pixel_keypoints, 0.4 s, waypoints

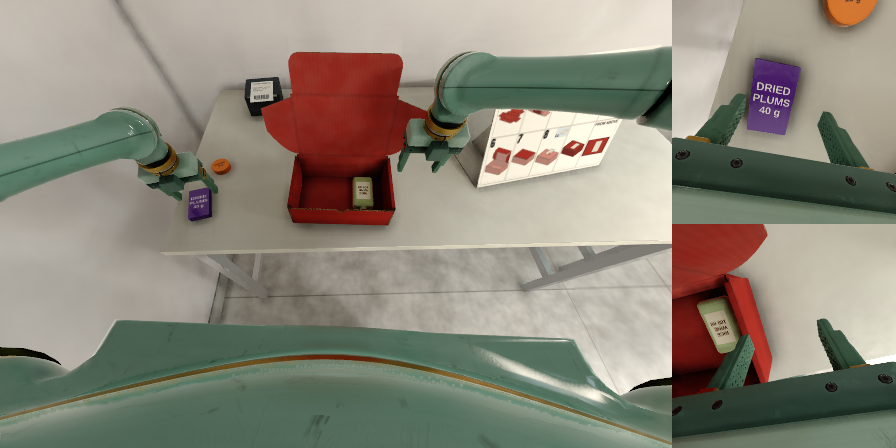R 196 -138 535, 0 36 93, 100 3 -1, 72. L -369 -84 590, -2 37 93, 97 -22 11, 82. Base. Camera 536, 0 -48 -88

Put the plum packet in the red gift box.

R602355500 L324411504376446503336459502
